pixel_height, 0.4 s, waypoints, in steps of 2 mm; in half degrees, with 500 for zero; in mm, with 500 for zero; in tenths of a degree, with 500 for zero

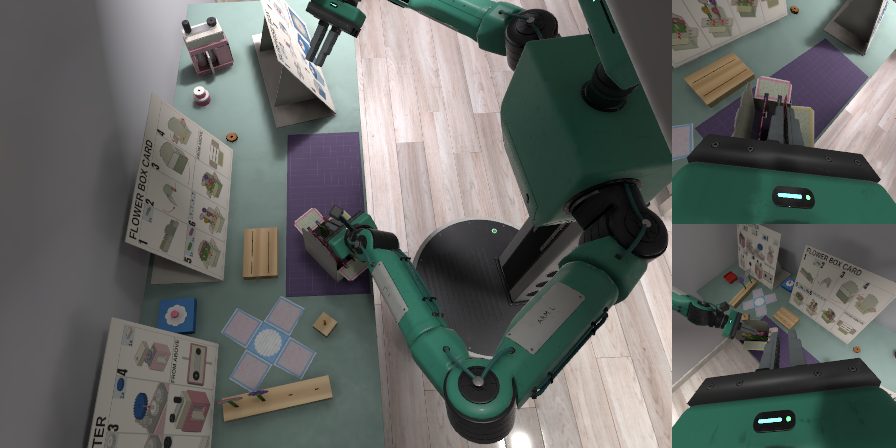R -60 739 769, -46 62 -63, -81 0 59, 13. L -32 1044 528, -46 67 58, 75 -5 65, 3. Base. Camera 1989, -2 89 45, 100 2 0

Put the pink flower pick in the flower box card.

R315057625 L331226468501500499497 B500500500
